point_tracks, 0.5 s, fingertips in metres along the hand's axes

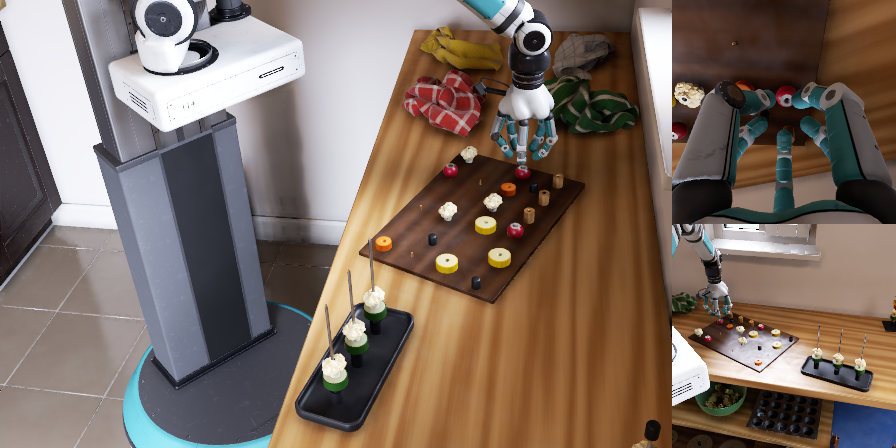R 377 -148 1671, 8 81 58, 100 -8 -1, 39, tips 0 -27 146, 26 -9 146, 16 22 147, -16 22 146, -26 -8 146. Base. Camera 1797, -8 -80 -59
0: (525.8, 95.9, 1.601)
1: (507.8, 150.6, 1.671)
2: (536.9, 148.1, 1.670)
3 thumb: (0.000, -0.027, 0.146)
4 index: (0.026, -0.009, 0.146)
5 middle: (0.016, 0.022, 0.147)
6 ring: (-0.016, 0.022, 0.146)
7 little: (-0.026, -0.008, 0.146)
base: (0.000, 0.000, 0.000)

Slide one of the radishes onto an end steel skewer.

0: (526.1, 100.4, 1.608)
1: (508.4, 154.7, 1.679)
2: (537.5, 152.1, 1.678)
3 thumb: (0.000, -0.028, 0.146)
5 middle: (0.017, 0.022, 0.146)
6 ring: (-0.016, 0.023, 0.147)
7 little: (-0.026, -0.009, 0.147)
